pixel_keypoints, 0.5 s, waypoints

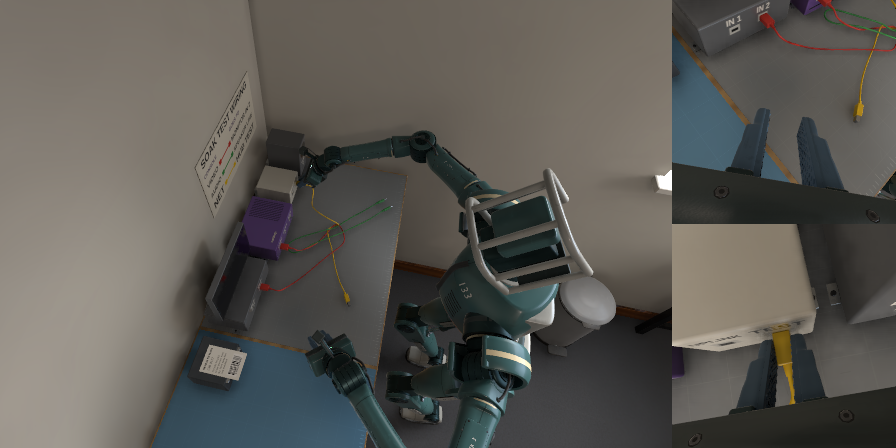R -131 -158 1559, -58 34 74, 21 -81 54, 14. L -48 303 1092, -37 -17 91, 88 -38 29, 26. Base. Camera 1271, 4 -55 -84

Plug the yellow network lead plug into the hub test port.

R482416500462444497466429502 L497700500 B500500500
